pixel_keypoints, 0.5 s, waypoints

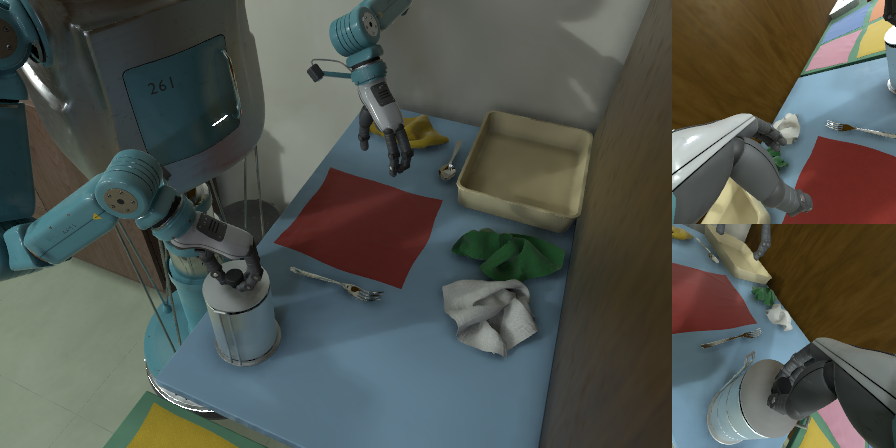R -157 84 800, 0 72 70, 100 6 -5, 15, tips 15 31 124, 20 63 125, 4 60 125. L 81 -126 960, 0 72 70, -58 -57 58, 76, tips 15 -1 124, 21 -93 125, 4 -92 125. Base. Camera 1582, 0 -72 -70

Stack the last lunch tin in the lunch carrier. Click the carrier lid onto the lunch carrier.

R388502508393583506405585507t501517495i500488496m500498500 L547312500528380498558416502t500500500i500500500m500500500
